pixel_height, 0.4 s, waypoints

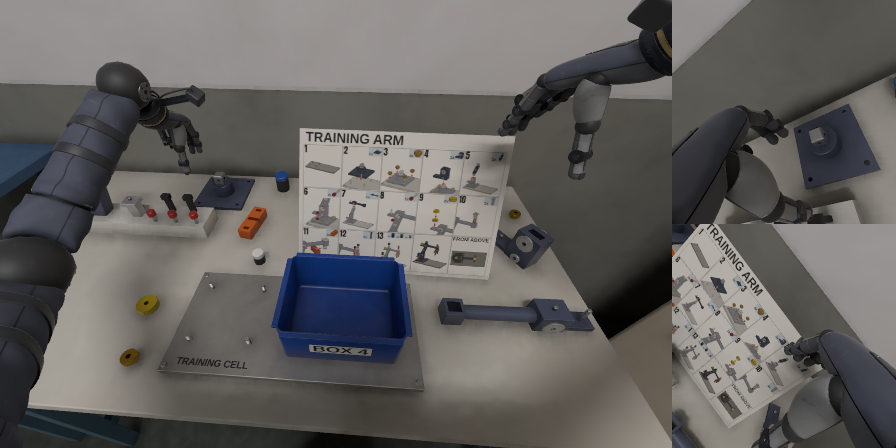R 276 193 348, 0 100 0, -31 0 95, 96, tips 15 -12 123, 21 106 124, 4 106 125, -13 107 122, -28 104 102. L -347 360 594, 0 100 -1, 14 -1 -99, 77, tips 15 -1 125, 24 -93 125, 6 -93 125, -10 -40 67, -22 -39 60. Base. Head 2 44. Camera 525, 0 70 72, 100 0 0

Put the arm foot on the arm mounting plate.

R538146331500500500500t500500500i500500500m500500500r500500500l500500500 L214163104502494500499t500500500i500500499m501500500l500500500 B500500500
